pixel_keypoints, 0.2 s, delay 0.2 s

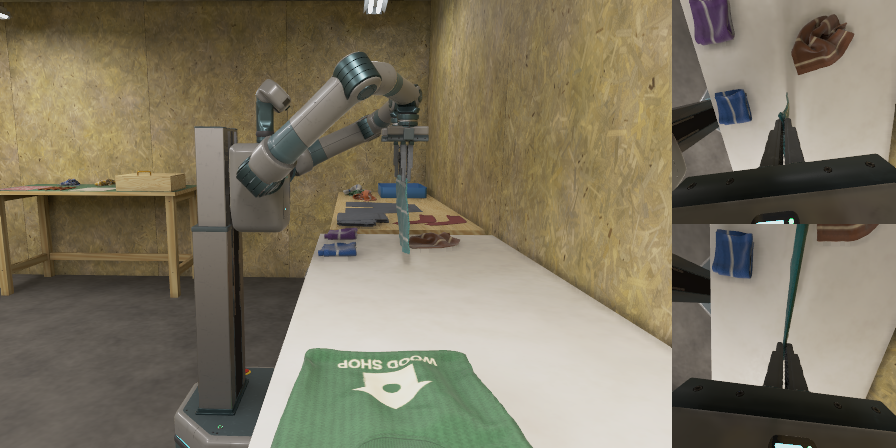R 227 -149 1573, -1 99 16, 100 1 -2, 4. L 231 -184 1795, 0 99 16, 100 1 -2, 4. Base. Camera 1206, 0 -99 -16

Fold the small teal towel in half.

R570374500567430499571430500 L562375500563424501560424501 B500500500
